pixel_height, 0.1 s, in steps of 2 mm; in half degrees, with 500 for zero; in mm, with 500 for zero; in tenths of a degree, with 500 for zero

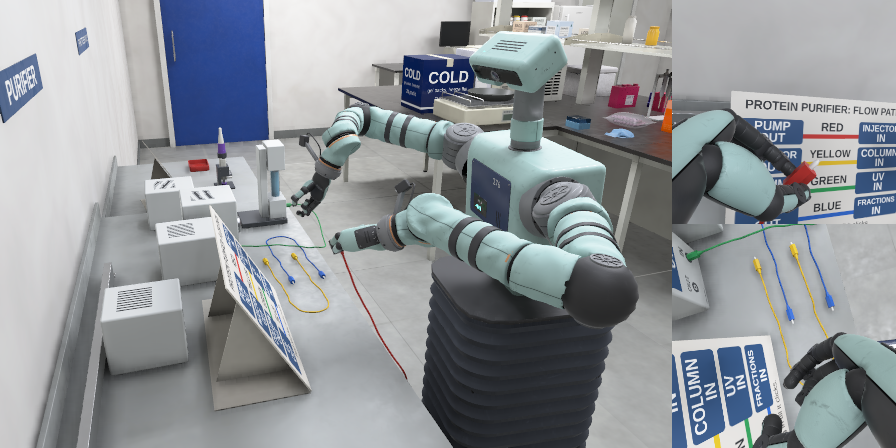R -96 470 1186, -69 53 -49, 20 79 57, 16, tips 14 19 91, 14 59 91, 5 36 62. L 13 433 918, -31 57 76, 92 -4 40, 2, tips 14 -29 104, 13 -50 105, 6 -38 54. Base. Camera 1582, 0 39 92, 100 -1 0

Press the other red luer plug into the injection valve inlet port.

R294210556500500500501t500500500i500500500m500500500 L340244575500500500498t501493498i501506498m500500500
